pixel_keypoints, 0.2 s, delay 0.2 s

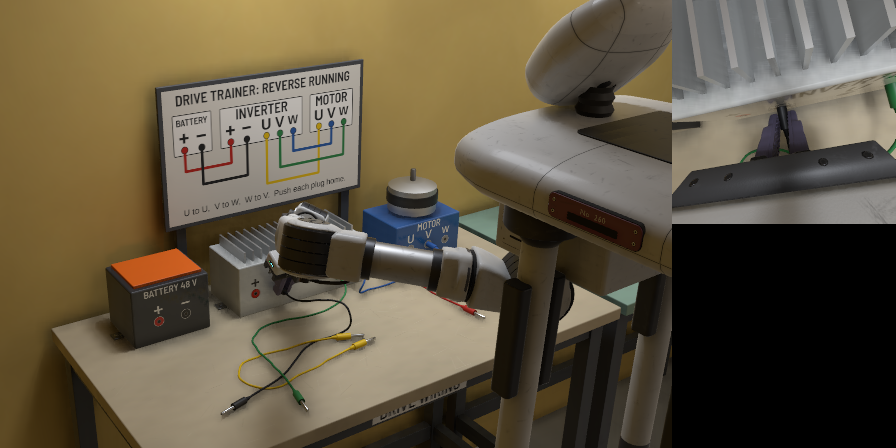R -117 138 1922, -28 64 71, 83 -21 52, 13. Base. Camera 942, 1 -92 -39

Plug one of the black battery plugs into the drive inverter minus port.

R460542500435598498455588503 B501500500
